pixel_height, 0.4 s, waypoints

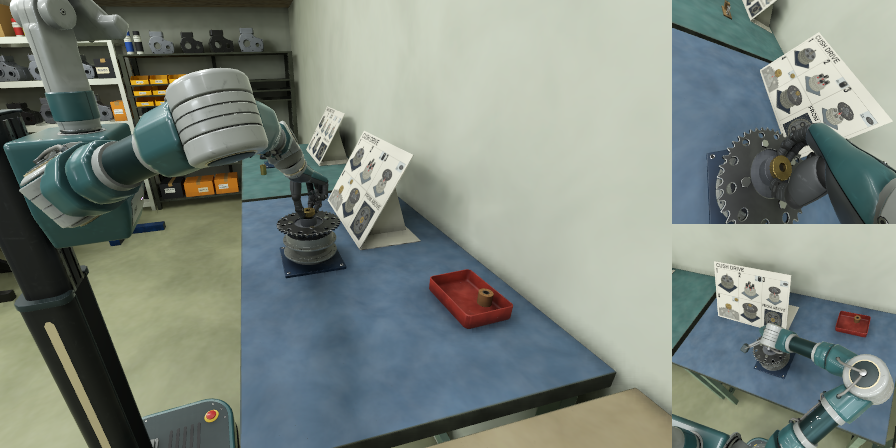R -84 334 828, 1 100 0, 51 0 86, 31, tips 15 24 124, 24 71 125, 6 71 125, -10 40 65, -21 39 59. Base. Camera 480, -1 41 91, 100 3 0

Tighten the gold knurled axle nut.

R307209146501544501483t501516496i499491498m500491497r500500496l501500497 B500500500
